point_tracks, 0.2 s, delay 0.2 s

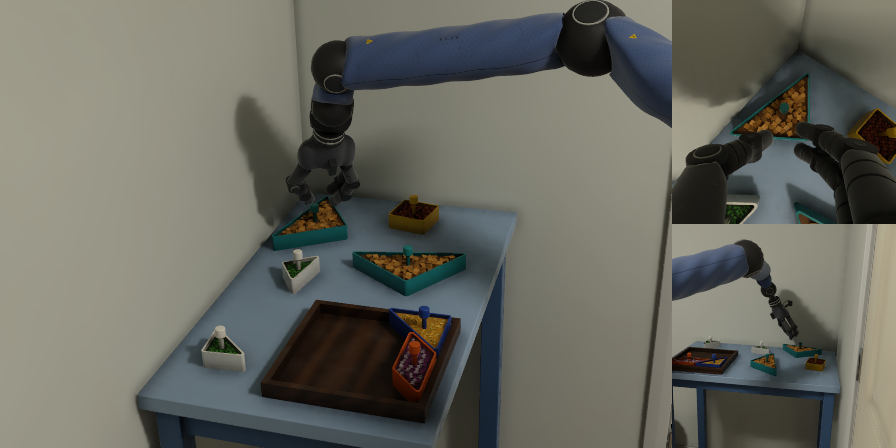R -29 -60 1980, -9 58 81, 96 -16 22, 27, tips 0 -25 176, 15 24 178, -15 25 178. Base. Camera 931, -4 -90 -44
0: (325.0, 155.1, 1.882)
1: (308.9, 194.8, 1.975)
2: (331.7, 191.2, 1.985)
3: (0.000, -0.025, 0.176)
4: (0.015, 0.024, 0.178)
5: (-0.015, 0.025, 0.178)
base: (0.000, 0.000, 0.000)

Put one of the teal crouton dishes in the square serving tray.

0: (316.6, 152.9, 1.936)
1: (301.2, 190.7, 2.029)
2: (323.6, 187.4, 2.039)
